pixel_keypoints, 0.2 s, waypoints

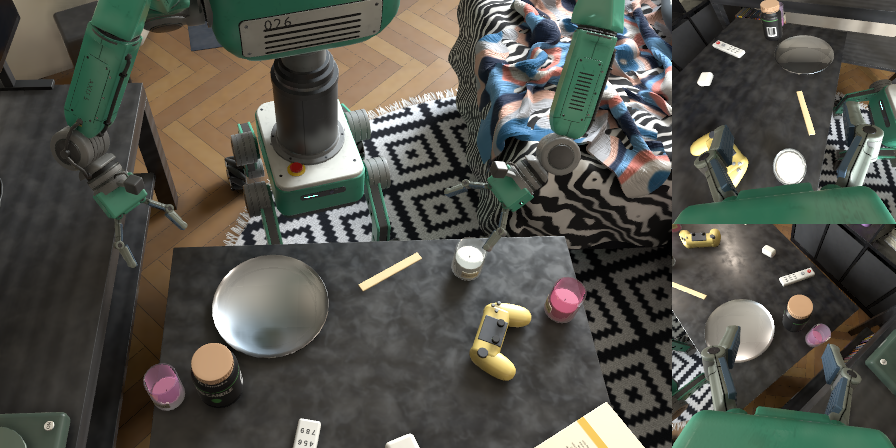R -318 37 1231, 53 80 28, -71 60 -36, 94. L 254 -4 1358, -76 59 27, -47 -79 39, 116. Base. Camera 1316, 0 -58 -82

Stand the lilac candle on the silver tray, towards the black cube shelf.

R274481495340525508294590502 L677440500
